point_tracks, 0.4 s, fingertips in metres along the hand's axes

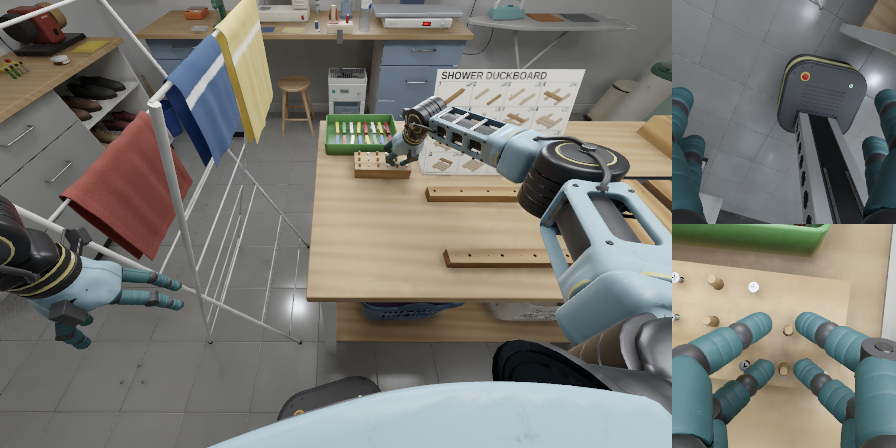R 195 -210 774, -5 15 99, 99 -8 6, 14, tips 19 -15 131, 19 15 131, -19 15 131, -19 -15 131. L -331 141 394, 0 60 80, 90 -35 26, 112, tips 19 66 131, 19 -66 131, -19 -66 131, -19 66 131. Base. Head -14 53. Camera 553, 0 -61 -80
0: (410.0, 137.6, 0.656)
1: (391.4, 156.9, 0.773)
2: (401.8, 156.1, 0.775)
3 thumb: (0.019, -0.015, 0.131)
4 index: (0.019, 0.015, 0.131)
5 middle: (-0.019, 0.015, 0.131)
6 ring: (-0.019, -0.015, 0.131)
10: (63.8, 279.6, 0.298)
11: (173.5, 293.6, 0.411)
12: (81.5, 329.7, 0.376)
13 thumb: (0.019, 0.066, 0.131)
14 index: (0.019, -0.066, 0.131)
15 middle: (-0.019, -0.066, 0.131)
16 ring: (-0.019, 0.066, 0.131)
base: (0.000, 0.000, 0.000)
head: (-0.249, 0.918)

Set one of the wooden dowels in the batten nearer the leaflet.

0: (409.7, 138.1, 0.656)
1: (392.6, 157.2, 0.774)
2: (400.2, 156.6, 0.775)
3 thumb: (0.019, -0.010, 0.131)
4 index: (0.019, 0.010, 0.131)
5 middle: (-0.019, 0.010, 0.131)
6 ring: (-0.019, -0.010, 0.131)
10: (63.9, 279.6, 0.298)
11: (173.5, 293.6, 0.411)
12: (81.4, 329.7, 0.376)
